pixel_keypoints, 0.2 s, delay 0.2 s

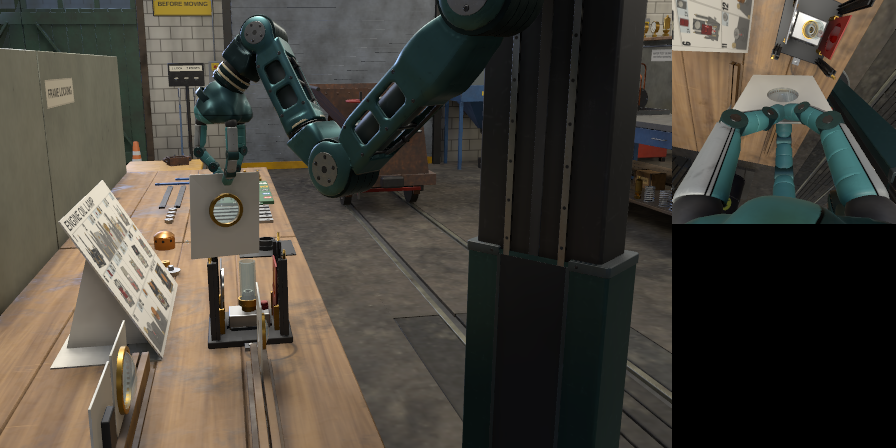R -193 -84 1172, -1 98 22, 100 2 -6, 0, tips 0 -6 150, 5 3 152, -9 5 153. Base. Camera 517, -1 -97 -23

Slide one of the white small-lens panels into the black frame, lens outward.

R406312529394412535424414519t500526481i467481467m538479464 B500500500
